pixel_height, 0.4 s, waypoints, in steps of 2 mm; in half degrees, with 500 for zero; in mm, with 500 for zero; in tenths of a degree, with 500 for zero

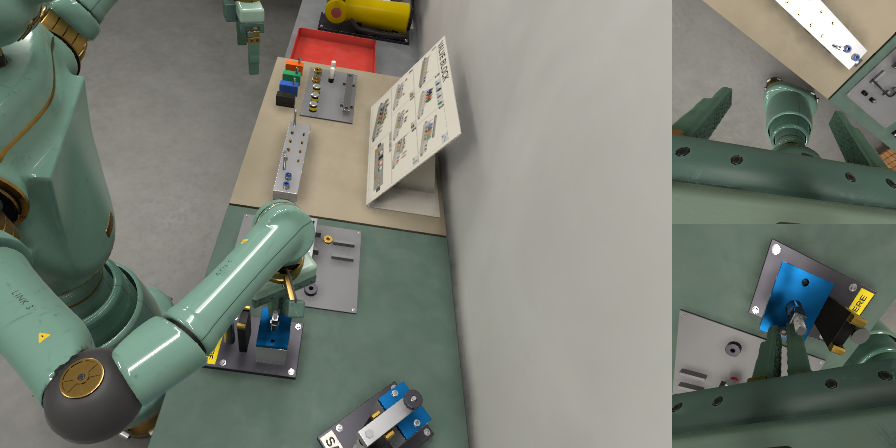R -12 687 367, 0 100 -6, -85 -3 -52, 8. L -126 507 883, 0 100 0, 33 0 -94, 110. Base. Camera 1653, 10 76 64, 99 -13 0

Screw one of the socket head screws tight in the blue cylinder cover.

R277308484500487500492 L247052573 B500500500
